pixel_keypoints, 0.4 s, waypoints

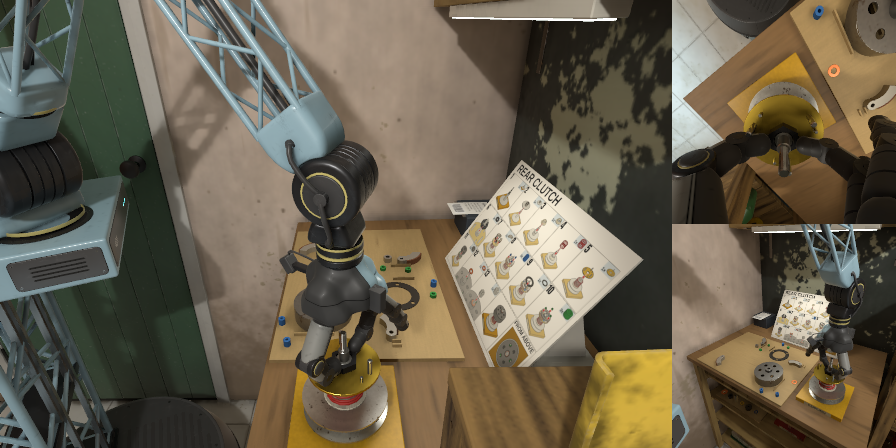R 13 198 590, 4 89 46, 62 -39 68, 30, tips 0 -28 157, 30 112 166, 0 25 159, -30 112 167. Camera 570, -4 -89 -46

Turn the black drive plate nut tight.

R505602501496701529520699473t500503499i500494503m500493498r500494503
